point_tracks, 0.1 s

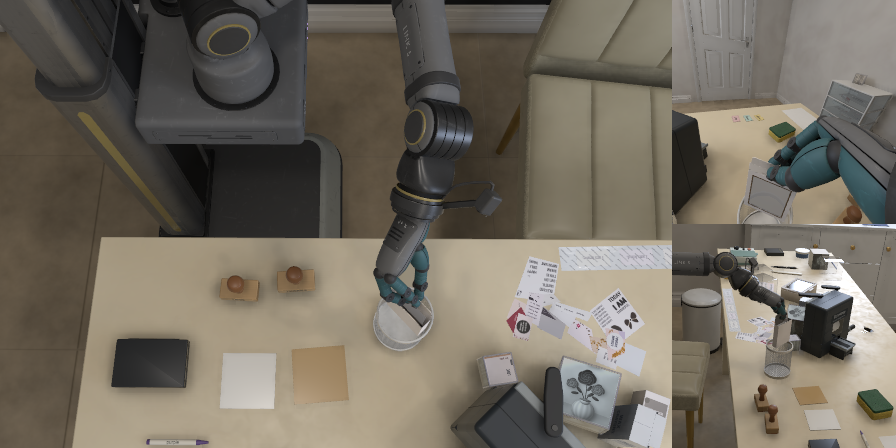R 98 94 768, 30 73 61, -79 55 -28, 0, tips 13 31 104, 18 40 105, 4 42 105. Camera 958, -1 -32 -95
0: (388.2, 228.7, 0.695)
1: (417.4, 292.4, 0.771)
2: (405.6, 301.7, 0.766)
3: (0.013, 0.031, 0.104)
4: (0.018, 0.040, 0.105)
5: (0.004, 0.042, 0.105)

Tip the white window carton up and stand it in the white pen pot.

0: (385.4, 237.4, 0.729)
1: (413.6, 297.6, 0.806)
2: (402.3, 306.5, 0.800)
3: (0.013, 0.038, 0.102)
4: (0.018, 0.037, 0.104)
5: (0.004, 0.039, 0.104)
